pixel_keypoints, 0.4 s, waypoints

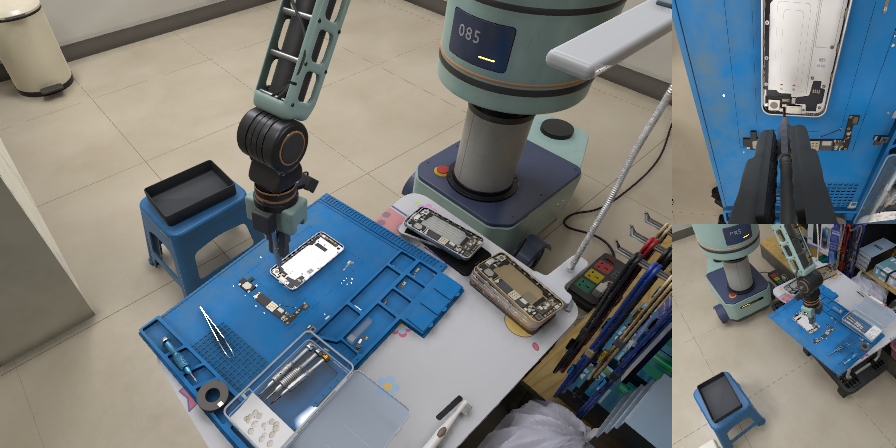R -98 56 794, -4 76 65, 88 33 -33, 10. Camera 1083, -1 -70 -71

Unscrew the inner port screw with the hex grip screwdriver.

R433466506436549497447546512
